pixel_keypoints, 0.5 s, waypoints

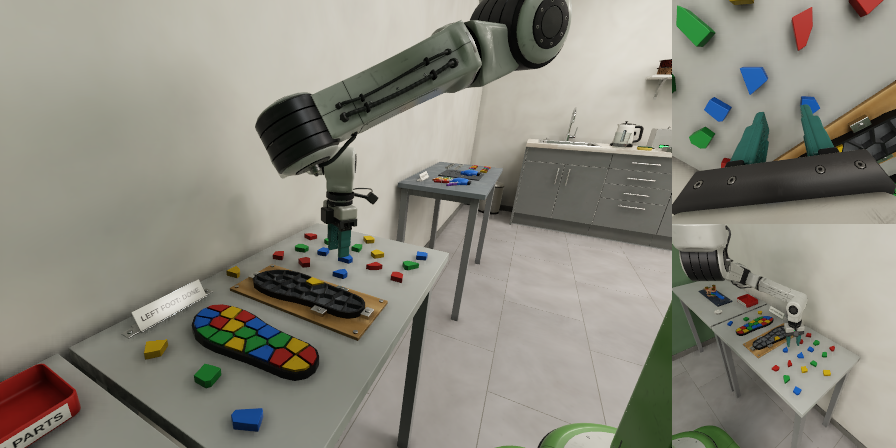R 6 64 874, -3 94 33, 48 30 -82, 43. Base. Camera 414, 3 -94 -33

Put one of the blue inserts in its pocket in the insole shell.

R513473562505529557517540562
